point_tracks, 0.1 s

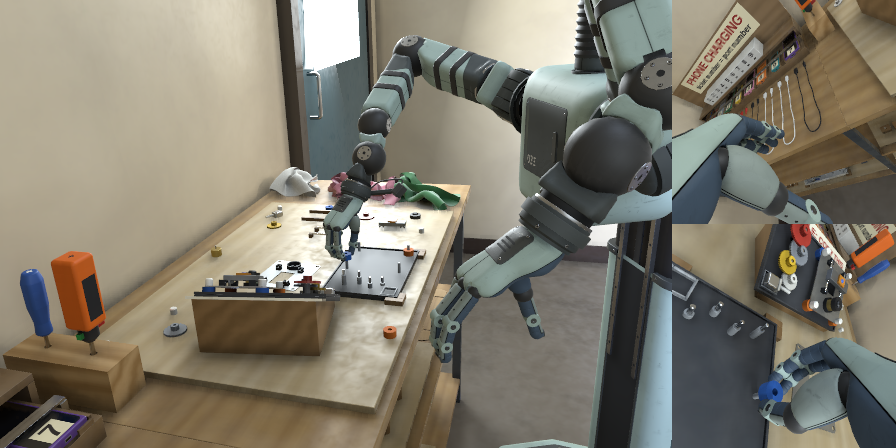R 19 60 1198, 8 92 37, -73 31 -61, 15, tips 13 24 104, 20 52 105, 5 51 105, -8 36 47. L 151 111 579, 7 93 36, 99 -10 9, 81, tips 13 10 103, 18 -89 104, 3 -89 105, -11 -90 102. Base. Camera 527, -6 -94 -35
0: (340.0, 197.0, 1.154)
1: (350.5, 249.2, 1.209)
2: (338.3, 254.9, 1.188)
3: (0.013, 0.024, 0.104)
4: (0.020, 0.052, 0.105)
5: (0.005, 0.051, 0.105)
6: (-0.008, 0.036, 0.047)
10: (491.2, 222.0, 0.536)
11: (536.1, 328.6, 0.584)
12: (437.9, 340.8, 0.575)
13: (0.013, 0.010, 0.103)
14: (0.018, -0.089, 0.104)
15: (0.003, -0.089, 0.105)
16: (-0.011, -0.090, 0.102)
base: (0.000, 0.000, 0.000)

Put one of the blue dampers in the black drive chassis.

0: (340.1, 198.8, 1.155)
1: (348.1, 252.1, 1.205)
2: (340.9, 255.5, 1.193)
3: (0.013, 0.035, 0.101)
4: (0.019, 0.048, 0.104)
5: (0.005, 0.046, 0.103)
10: (491.4, 222.0, 0.536)
11: (536.3, 328.6, 0.584)
12: (438.1, 340.8, 0.575)
